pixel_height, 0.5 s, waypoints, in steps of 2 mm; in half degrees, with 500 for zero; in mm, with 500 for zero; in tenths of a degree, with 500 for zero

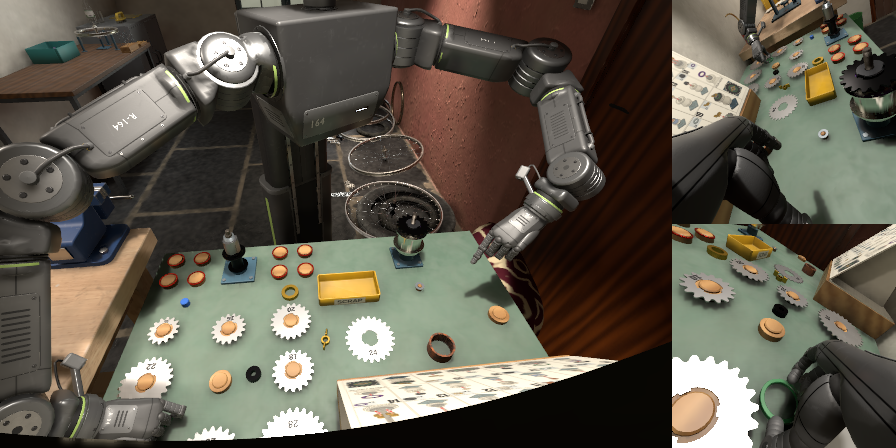R -303 598 178, -1 98 21, 100 0 6, 24, tips 13 15 90, 13 64 91, 6 37 54, -8 35 49, -18 34 44. L 322 474 448, -8 99 14, 85 -1 53, 60, tips 13 11 103, 13 -87 104, 5 -36 62, -9 -34 55, -18 -33 50. Base. Camera 1404, 0 66 75, 100 0 0

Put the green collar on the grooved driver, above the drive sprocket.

R199384416500496500485t500504499i500496499m500500500r499501499l500501500 L489250465t500500500i500497499m500500500r500500499l501500499 B500500500
